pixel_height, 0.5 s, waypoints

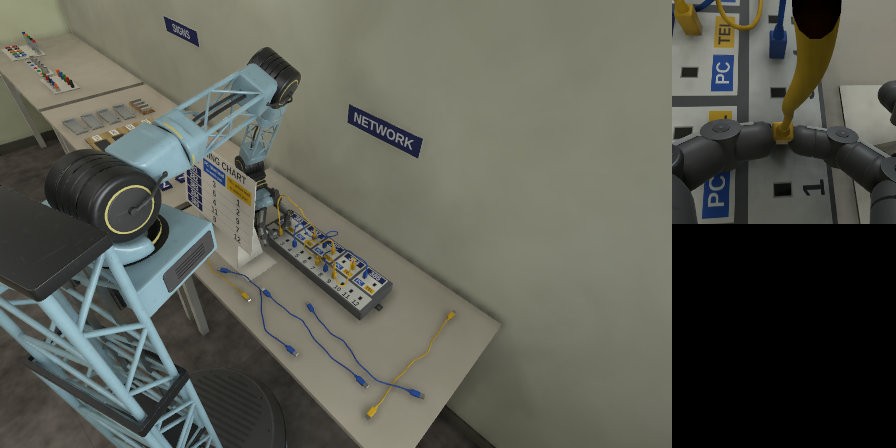R -151 990 988, 43 71 -55, -75 -6 -66, 8, tips 0 -18 157, 30 81 181, 0 13 159, -30 103 174. Base. Camera 1050, 4 69 73, 100 -6 0

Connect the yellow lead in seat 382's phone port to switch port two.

R279232060500500500521t500496515i500489500m500518508r500493503 B500500500
